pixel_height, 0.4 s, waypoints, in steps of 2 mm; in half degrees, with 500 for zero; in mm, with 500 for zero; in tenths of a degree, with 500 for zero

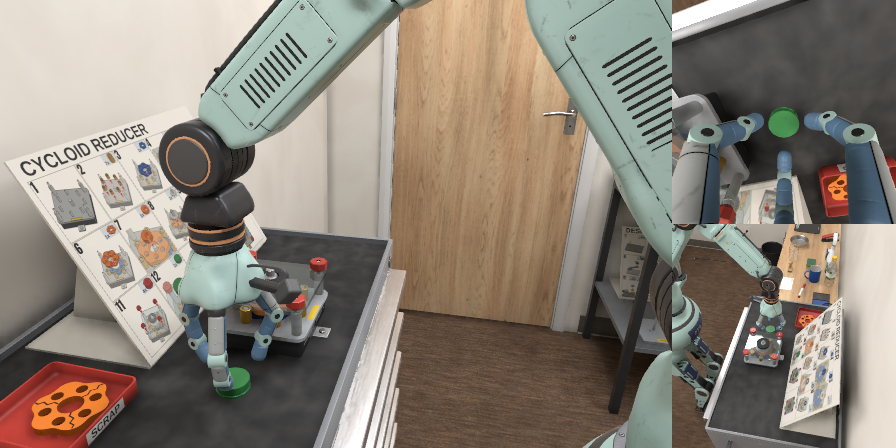R -126 379 510, 1 100 0, -85 1 -52, 54, tips 0 -35 147, 31 17 146, -30 18 147. Base. Camera 1380, 0 37 93, 100 0 0

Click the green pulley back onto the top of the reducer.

R231370492501499500501i501500500m500500500
